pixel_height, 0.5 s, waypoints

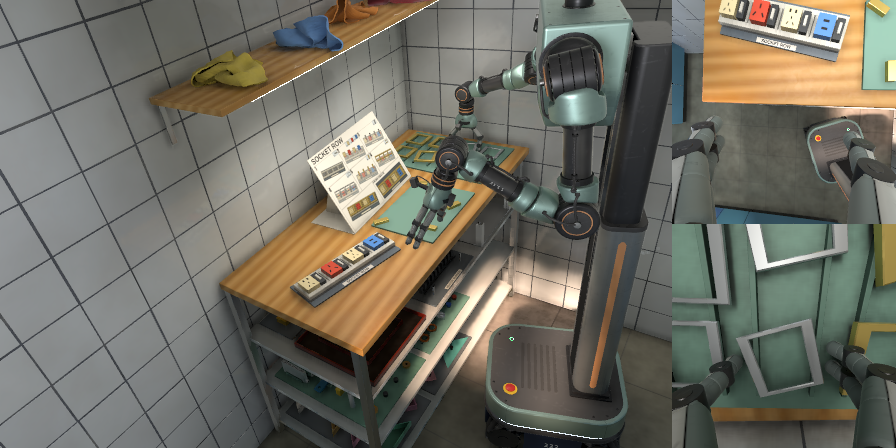R 399 984 1907, -1 100 0, -83 -1 56, 92, tips 0 -55 146, 12 54 147, -12 54 147. L 125 795 1095, -28 96 9, 61 11 79, 126, tips 0 75 145, 12 -74 147, -12 -74 147. Base. Camera 1011, -9 56 82, 99 15 0

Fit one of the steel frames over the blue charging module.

R465146024500500500478t500512499i500488500m500488500 L426228217500500500500 B500500500
